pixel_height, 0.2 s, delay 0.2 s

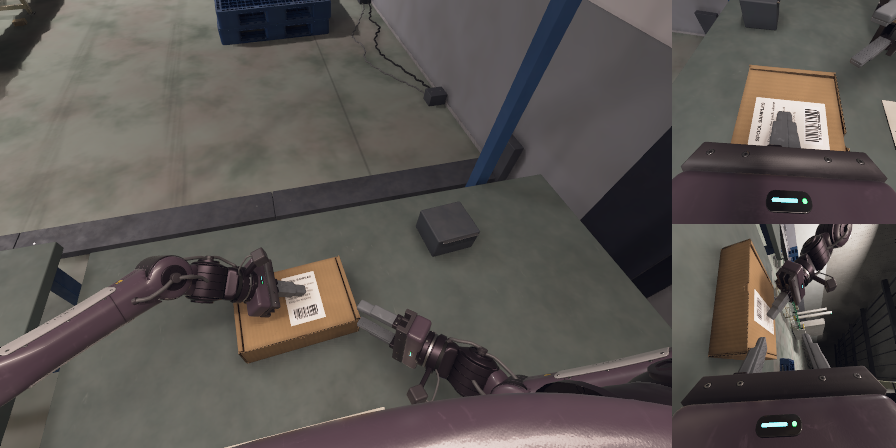R 56 619 241, -84 13 53, -5 -98 17, 50. L -82 670 318, 74 64 22, 28 0 -96, 0. Base. Head -13 53. Camera 764, 0 80 60, 100 0 0

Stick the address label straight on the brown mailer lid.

R385306172500500500500 L299296101499500501501 B500500500
